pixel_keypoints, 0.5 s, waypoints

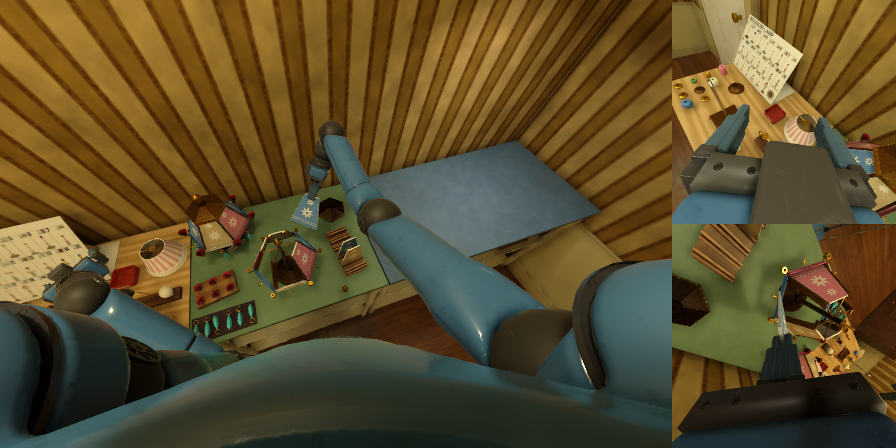R -85 -100 798, -32 76 57, -19 54 -82, 3. L -667 119 573, -79 -11 61, 47 -75 47, 94. Base. Camera 934, 0 -54 -84

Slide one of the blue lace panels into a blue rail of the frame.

R457397400446445402444447412 L245587500 B500500500
